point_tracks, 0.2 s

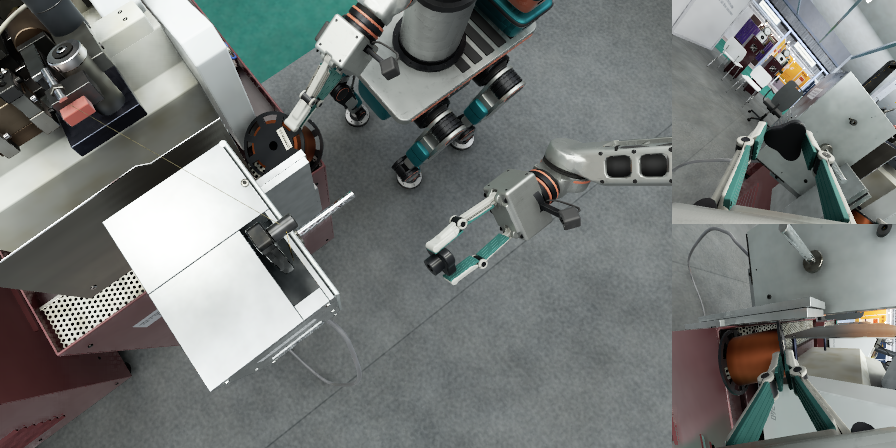R -69 -182 762, -60 73 34, -33 17 -93, 4. L 178 55 690, -80 59 -13, -51 -77 -38, 54. Camera 1578, -2 -24 -97
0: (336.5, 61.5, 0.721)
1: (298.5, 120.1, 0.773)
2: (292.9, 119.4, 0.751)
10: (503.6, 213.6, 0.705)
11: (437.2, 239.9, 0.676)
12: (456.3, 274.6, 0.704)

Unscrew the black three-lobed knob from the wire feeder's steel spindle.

0: (341.2, 62.0, 0.726)
1: (300.7, 119.5, 0.772)
2: (296.3, 118.4, 0.753)
10: (503.8, 213.6, 0.705)
11: (438.7, 242.1, 0.677)
12: (455.4, 272.5, 0.702)
